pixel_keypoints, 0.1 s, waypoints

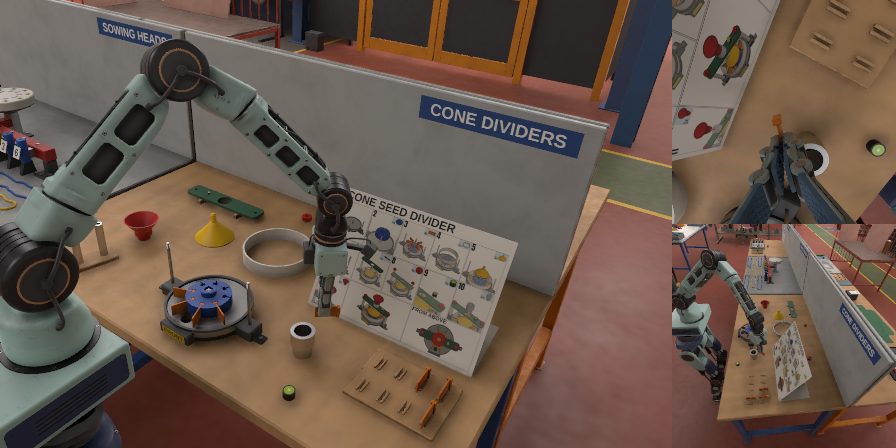R -25 177 1173, -8 83 56, 14 56 -82, 2. Base. Camera 1714, 5 -86 -52

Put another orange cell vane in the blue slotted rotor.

R466537523464597521463604525 B500500500
